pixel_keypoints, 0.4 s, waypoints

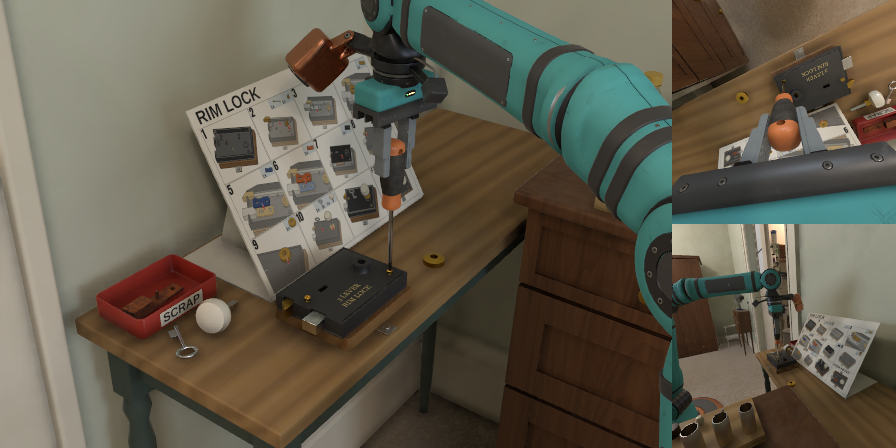R 77 -83 1150, -1 87 50, -75 32 -58, 31. Base. Camera 725, 1 -87 -50

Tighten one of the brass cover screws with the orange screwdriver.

R564284500567411485552407515 B500500500
